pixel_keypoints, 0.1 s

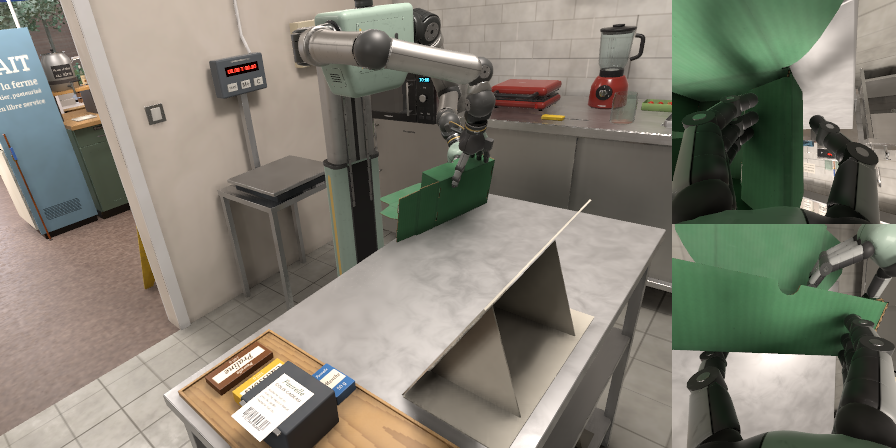R 402 -168 1372, 7 67 74, 64 -60 48, 126, tips 0 -75 144, 23 74 146, 0 74 147, -23 75 146. L 458 -143 1522, 23 92 -33, 97 -19 16, 60, tips 0 40 145, 23 -38 146, 0 -38 147, -23 -44 146. Base. Camera 1516, -11 -89 -44

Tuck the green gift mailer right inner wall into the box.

R636372506617438503640403505t500500501i500499500m500499500r500484506 L624392491650433496627442488t500500500i500500500m500500500r500503501 B500500500
